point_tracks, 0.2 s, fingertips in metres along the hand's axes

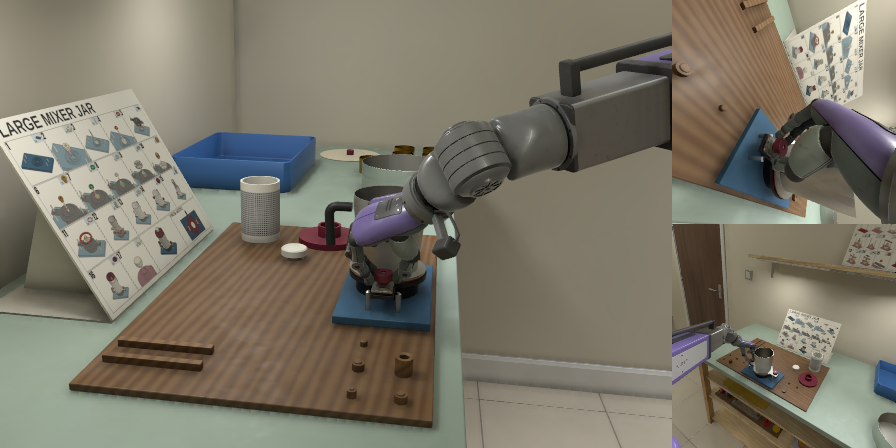R 63 66 898, 13 68 72, -96 -10 27, 21, tips 14 30 122, 24 66 122, 6 66 123, -8 28 64, -17 31 57. Base. Camera 406, 2 -95 -30
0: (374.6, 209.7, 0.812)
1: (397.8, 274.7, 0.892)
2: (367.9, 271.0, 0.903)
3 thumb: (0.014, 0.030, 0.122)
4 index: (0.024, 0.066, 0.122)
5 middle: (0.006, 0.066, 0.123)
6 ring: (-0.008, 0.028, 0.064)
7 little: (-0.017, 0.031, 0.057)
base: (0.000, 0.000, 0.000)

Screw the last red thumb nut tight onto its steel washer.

0: (365.6, 208.7, 0.815)
1: (391.4, 274.0, 0.893)
2: (372.6, 270.3, 0.904)
3 thumb: (0.014, 0.033, 0.121)
4 index: (0.024, 0.065, 0.122)
5 middle: (0.006, 0.065, 0.122)
6 ring: (-0.008, 0.029, 0.064)
7 little: (-0.017, 0.031, 0.058)
